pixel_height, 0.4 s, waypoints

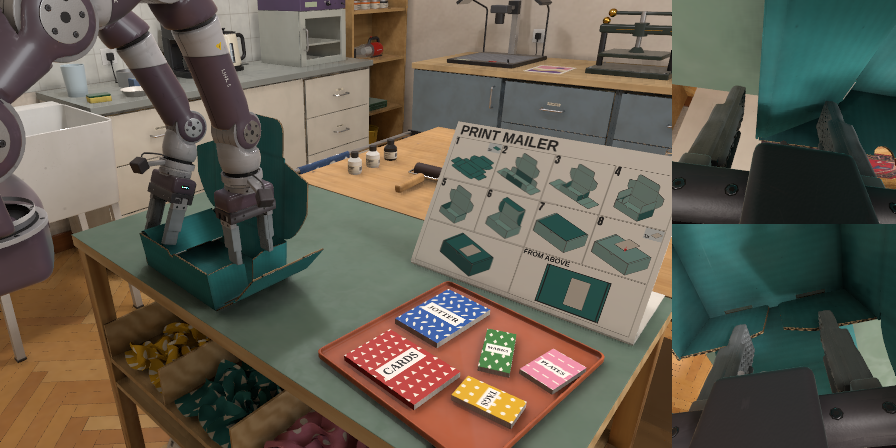R -162 439 866, 2 100 2, 73 -3 68, 58. L -364 456 981, -28 92 -28, 70 0 -71, 64. Base. Camera 524, -1 41 91, 100 2 0

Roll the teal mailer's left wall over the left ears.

R250252079499499501502 L161245037498500502474 B500500500
